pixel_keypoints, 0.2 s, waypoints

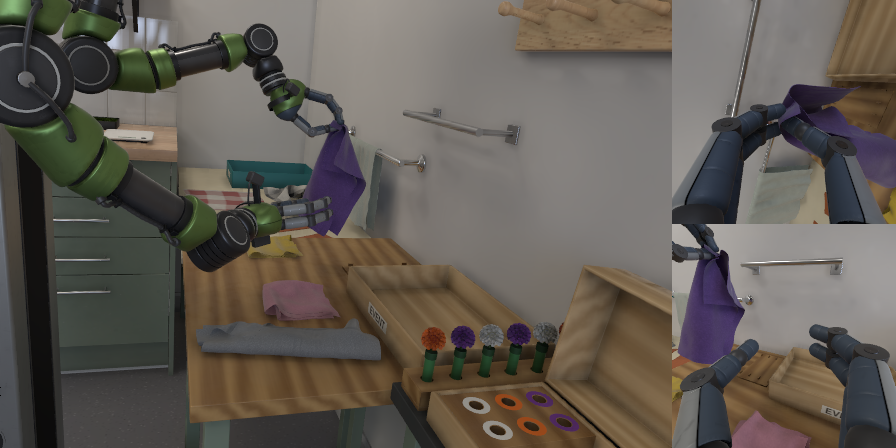R -42 -34 985, 80 -23 56, 59 13 -80, 56, tips 0 -37 145, 12 36 147, -12 36 147. L 0 -220 1166, 89 44 13, -44 90 -4, 0, tips 0 5 143, 12 -7 145, -12 -7 145. Camera 455, 10 -95 -28

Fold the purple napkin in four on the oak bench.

R419480535461454534485460532t500496500i500504500m500504500 L451312493497358499502342500t500490495i500509496m500509496
